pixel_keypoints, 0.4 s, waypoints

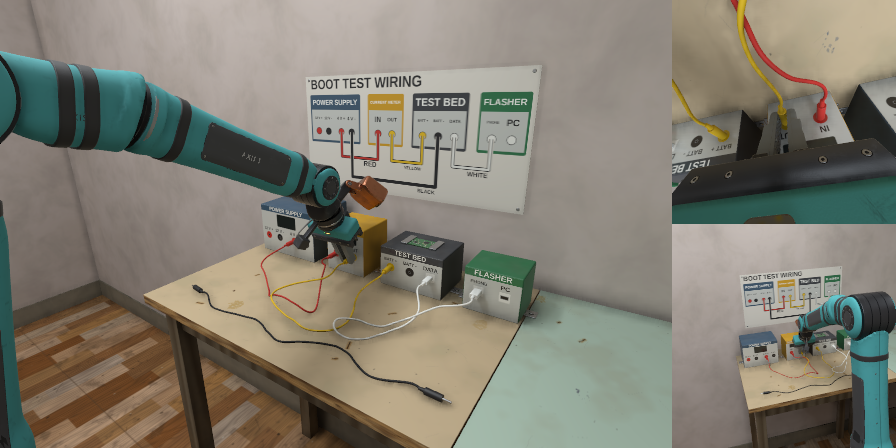R 27 78 944, 31 70 64, -80 -17 58, 10. Camera 439, -3 -95 -33

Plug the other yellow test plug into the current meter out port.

R496493508516548511509544504
